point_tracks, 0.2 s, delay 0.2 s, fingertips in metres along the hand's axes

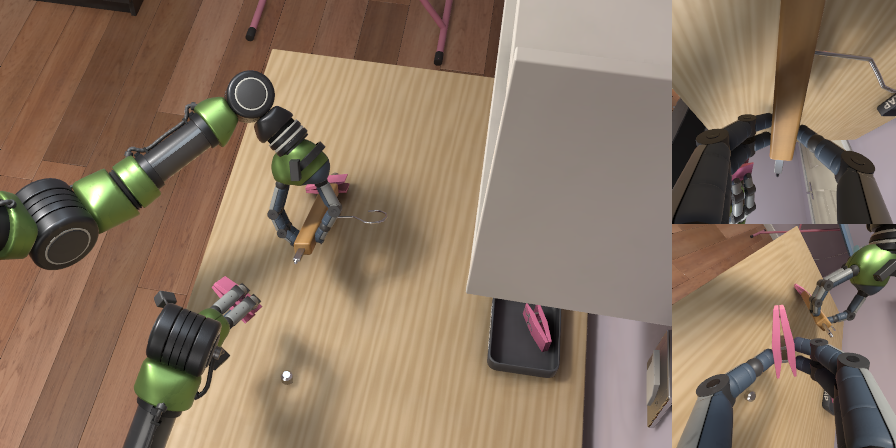R -145 125 1327, 37 -29 88, 58 -67 -46, 17, tips 0 -17 144, 12 17 146, -12 17 146. L -47 16 1421, 7 94 34, 98 -1 -19, 22, tips 0 20 145, 12 -19 146, -12 -19 146. Base. Camera 1308, -1 -57 -82
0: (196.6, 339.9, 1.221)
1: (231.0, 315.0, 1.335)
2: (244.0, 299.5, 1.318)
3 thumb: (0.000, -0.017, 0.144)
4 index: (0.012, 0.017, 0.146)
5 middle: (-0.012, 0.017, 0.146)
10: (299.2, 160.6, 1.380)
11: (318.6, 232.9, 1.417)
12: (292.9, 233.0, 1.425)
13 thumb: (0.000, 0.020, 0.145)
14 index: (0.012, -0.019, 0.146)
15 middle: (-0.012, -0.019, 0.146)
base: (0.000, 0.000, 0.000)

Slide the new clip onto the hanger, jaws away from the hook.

0: (254.5, 336.5, 1.191)
1: (279.1, 297.2, 1.301)
2: (279.1, 284.3, 1.291)
3 thumb: (0.000, -0.003, 0.138)
4 index: (0.012, 0.005, 0.142)
5 middle: (-0.012, 0.005, 0.142)
10: (299.1, 160.4, 1.380)
11: (314.0, 232.8, 1.418)
12: (297.3, 232.9, 1.424)
13 thumb: (0.000, 0.000, 0.136)
14 index: (0.012, 0.001, 0.137)
15 middle: (-0.012, -0.002, 0.139)
